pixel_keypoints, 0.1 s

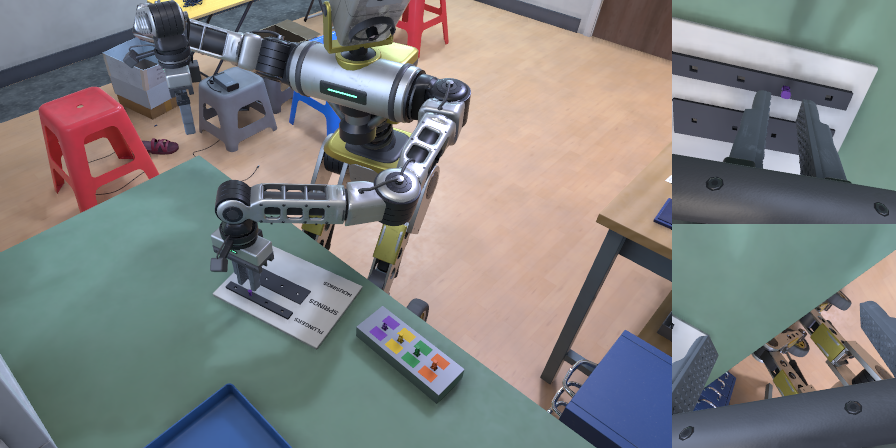R -326 -240 1175, 0 73 68, -31 -65 70, 110. L -175 114 1084, 1 73 68, -85 -35 39, 22. Base. Camera 879, -1 -73 -68

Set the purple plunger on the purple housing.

R339258500 L403523503403579503420591503 B500500500
